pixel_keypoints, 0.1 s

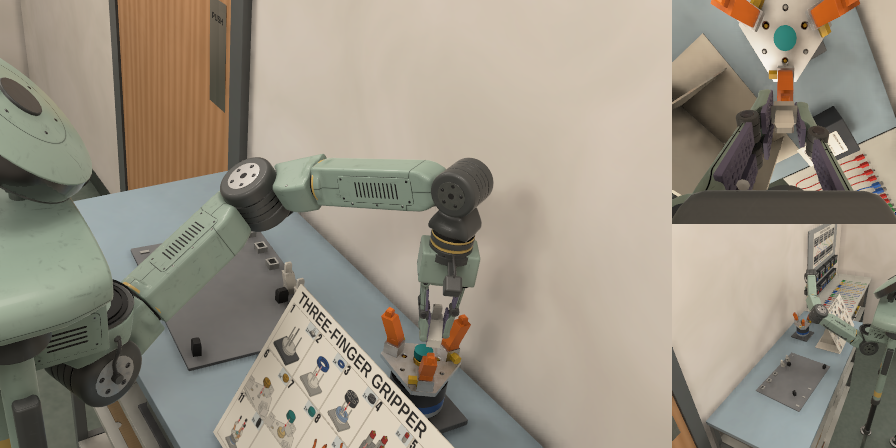R 155 157 1244, -9 85 52, 99 10 1, 21. Base. Camera 1014, 9 -85 -52

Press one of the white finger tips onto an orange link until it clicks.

R608567508587659507606662507 B500500500
